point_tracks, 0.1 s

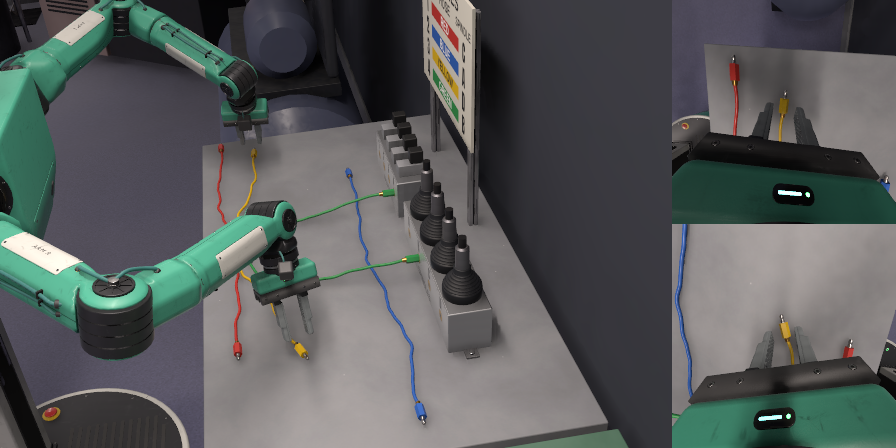R -70 192 1490, 21 94 26, -91 29 -30, 32. L -218 -218 2111, 6 59 81, 100 -6 -3, 32. Base. Camera 1035, -8 -83 -56
0: (281.1, 267.6, 1.459)
1: (309.6, 324.6, 1.498)
2: (283.2, 334.0, 1.482)
10: (242.7, 104.8, 2.014)
11: (259.9, 137.0, 2.110)
12: (239.9, 138.4, 2.112)
base: (0.000, 0.000, 0.000)

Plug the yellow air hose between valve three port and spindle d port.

0: (280.0, 278.7, 1.471)
1: (309.9, 333.4, 1.513)
2: (284.9, 344.4, 1.494)
10: (245.0, 113.9, 2.028)
11: (261.6, 145.4, 2.125)
12: (241.7, 146.9, 2.126)
